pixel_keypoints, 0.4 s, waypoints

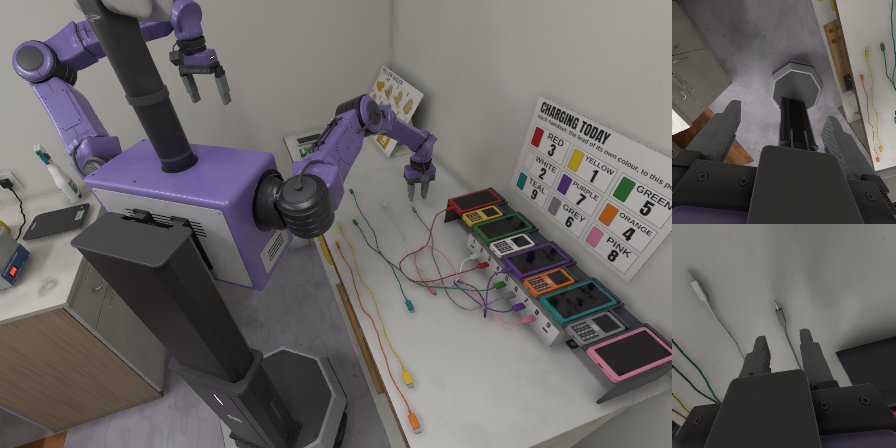R 290 -101 1188, 8 74 67, 98 -16 6, 36. L -353 -354 936, 9 73 67, 94 16 -29, 94. Base. Camera 828, -9 -73 -67

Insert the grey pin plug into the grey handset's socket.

R582421510572464508586459511 L359242499 B500500500
